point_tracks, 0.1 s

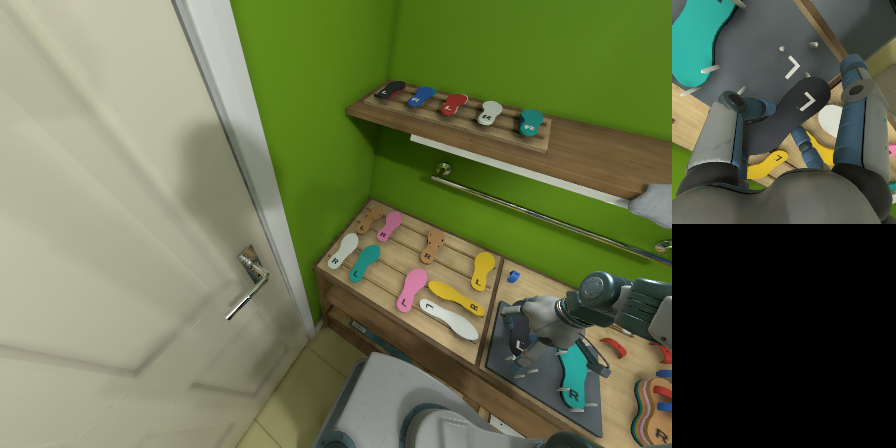R 492 285 593, 2 61 79, -81 -46 38, 36, tips 0 -28 156, 98 0 156, 0 28 156, -98 0 155. Base. Camera 1495, 0 -64 -77
0: (554.9, 318.2, 0.498)
1: (533.0, 337.6, 0.583)
2: (509.1, 324.0, 0.604)
3: (0.000, -0.028, 0.156)
4: (0.098, 0.000, 0.156)
5: (0.000, 0.028, 0.156)
6: (-0.098, 0.000, 0.155)
base: (0.000, 0.000, 0.000)

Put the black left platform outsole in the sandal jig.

0: (568.6, 330.9, 0.484)
1: (541.0, 347.3, 0.571)
2: (522.5, 336.6, 0.587)
3: (0.000, -0.017, 0.152)
4: (0.099, 0.000, 0.155)
5: (0.000, 0.012, 0.149)
